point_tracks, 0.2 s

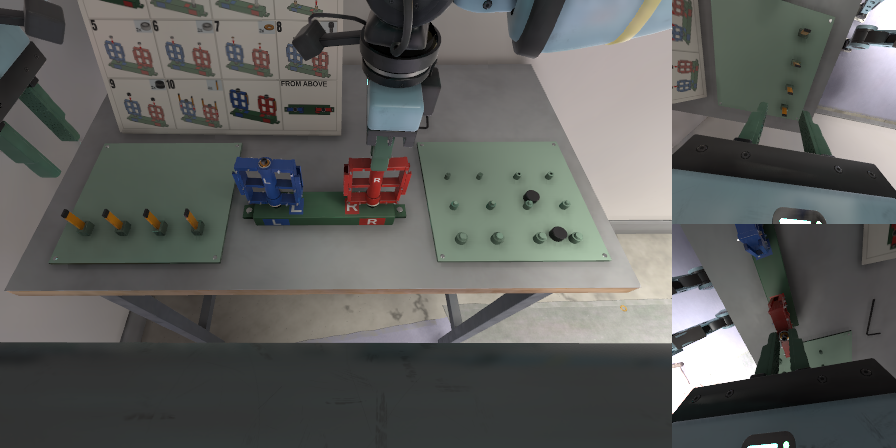R 55 -88 409, 0 50 87, 5 -87 50, 14. L -323 -86 370, -1 50 87, 0 87 -50, 45. Base. Head 0 60. Camera 444, 0 -50 -87
0: (394.1, 67.0, 0.305)
1: (378.9, 164.1, 0.401)
2: (378.5, 143.7, 0.418)
10: (-54.4, 46.0, 0.267)
11: (40.6, 170.0, 0.354)
12: (65.2, 127.6, 0.387)
base: (0.000, 0.000, 0.000)
head: (0.001, 1.049)

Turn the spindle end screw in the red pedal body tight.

0: (393.9, 67.9, 0.306)
1: (385.4, 163.6, 0.402)
2: (371.9, 145.2, 0.418)
10: (-54.0, 46.5, 0.267)
11: (40.7, 170.3, 0.355)
12: (65.3, 127.9, 0.387)
head: (0.003, 1.048)
